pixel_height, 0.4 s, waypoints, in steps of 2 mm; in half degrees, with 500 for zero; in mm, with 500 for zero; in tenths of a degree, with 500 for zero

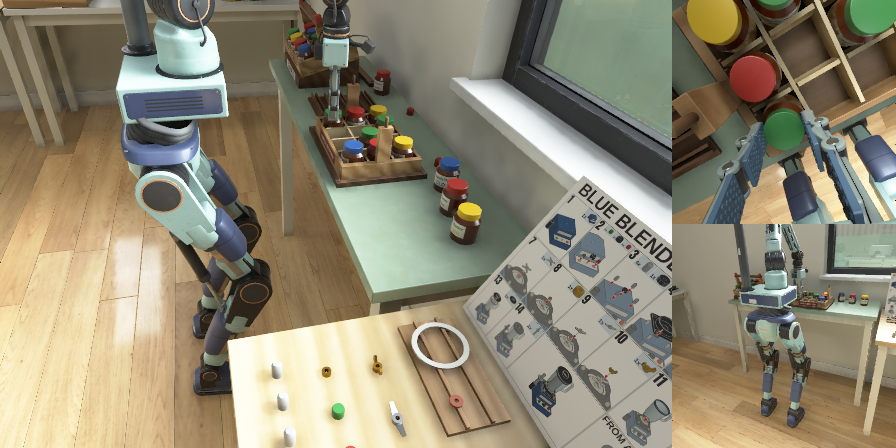R 16 508 1170, 1 100 0, -1 0 -100, 42. Base. Camera 1395, 3 60 80, 100 -4 0

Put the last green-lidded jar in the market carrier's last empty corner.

R333107444500500500516 B500500500
